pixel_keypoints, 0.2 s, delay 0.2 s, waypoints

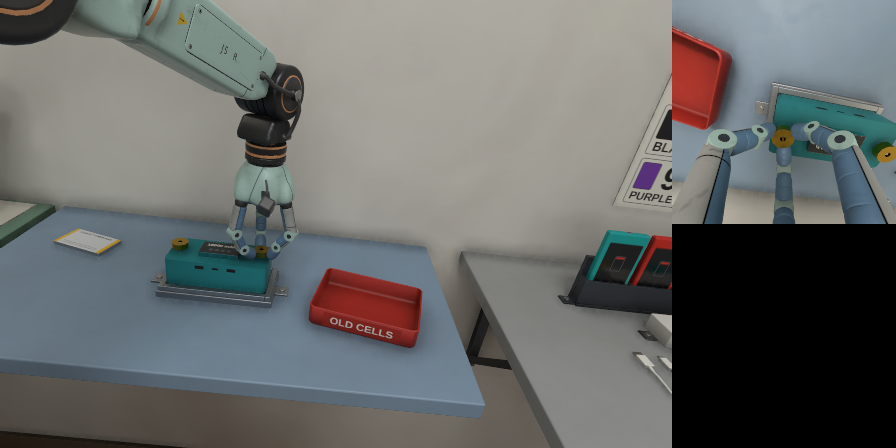R -123 40 673, -12 89 43, -94 -25 25, 19, tips 0 -19 146, 14 9 145, -15 8 146. Camera 1275, 12 -89 -44

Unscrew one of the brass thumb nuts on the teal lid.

R428431498432534509417534487t500510495i490491494m513493493
